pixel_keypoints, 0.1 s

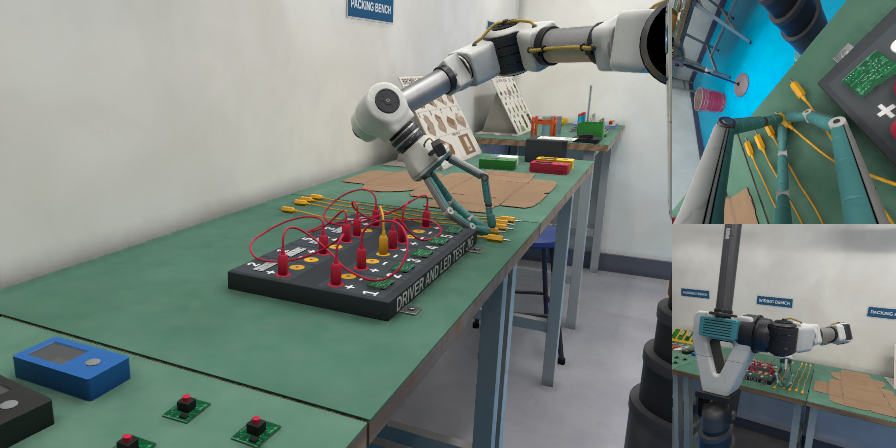R 276 5 1154, 67 74 3, -71 63 32, 8, tips 0 -9 198, 10 3 199, -11 4 199. Base. Camera 1102, 1 -97 -25

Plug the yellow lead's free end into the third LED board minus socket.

R606414496653482497645493495t500504499i491497497m509497497
